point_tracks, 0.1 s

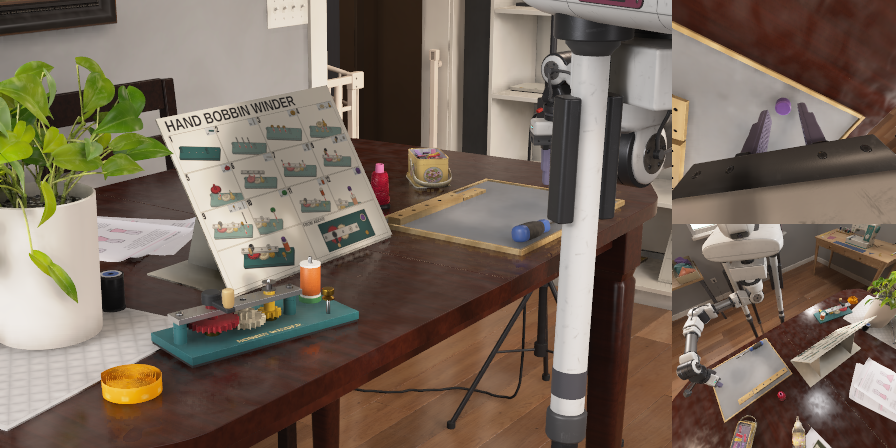R 451 -93 2278, 1 96 28, 100 -2 1, 38. Base. Camera 583, -1 -96 -27
0: (559.3, 119.0, 2.245)
1: (542.6, 177.4, 2.278)
2: (571.1, 176.9, 2.279)
base: (0.000, 0.000, 0.000)

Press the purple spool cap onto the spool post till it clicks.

0: (558.3, 127.8, 2.250)
1: (541.7, 185.9, 2.283)
2: (570.1, 185.4, 2.284)
